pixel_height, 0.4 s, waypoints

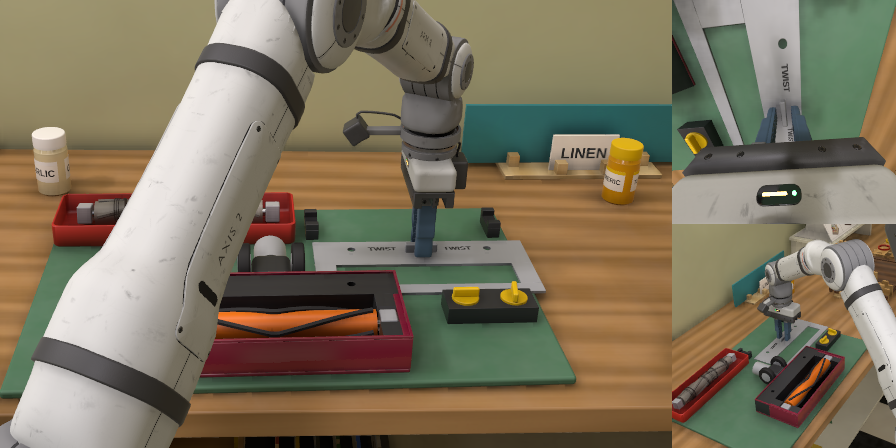R 124 558 1015, 1 100 0, -7 0 100, 20. Base. Camera 587, 2 47 88, 100 -3 0

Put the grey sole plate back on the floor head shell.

R420241028500500500480 B500500500
